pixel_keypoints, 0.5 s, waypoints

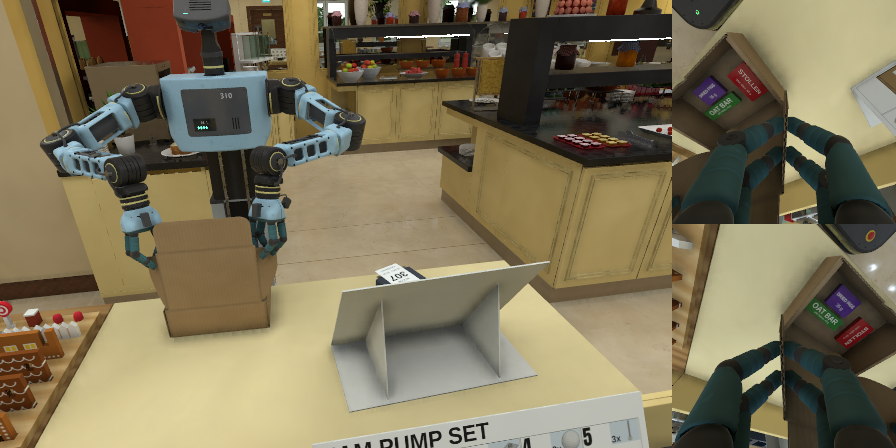R -435 90 960, 18 96 23, 73 -28 62, 0, tips 18 -8 130, 19 5 130, -19 6 131, -19 -7 130. L -171 67 986, -7 98 20, 88 15 -45, 0, tips 18 7 130, 19 -5 131, -19 -6 131, -19 6 131. Base. Camera 1491, -3 -90 -44

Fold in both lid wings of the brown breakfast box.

R317479528319553518332551513t500521487i500473481m500468477r500530479 L422466522428539516419538508t500479487i500530479m500532477r500470478 B500500500
